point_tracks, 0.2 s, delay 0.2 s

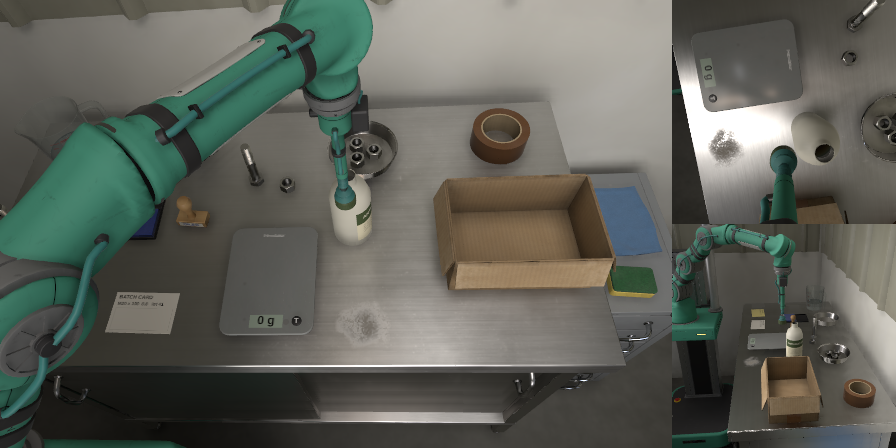R 14 -45 774, 8 53 85, 1 -85 53, 0. Camera 829, -8 -53 -85
0: (337.6, 144.9, 0.673)
1: (343.6, 200.0, 0.769)
2: (343.6, 189.7, 0.779)

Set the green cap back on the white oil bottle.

0: (337.1, 118.4, 0.665)
1: (343.5, 177.4, 0.761)
2: (342.8, 167.4, 0.772)
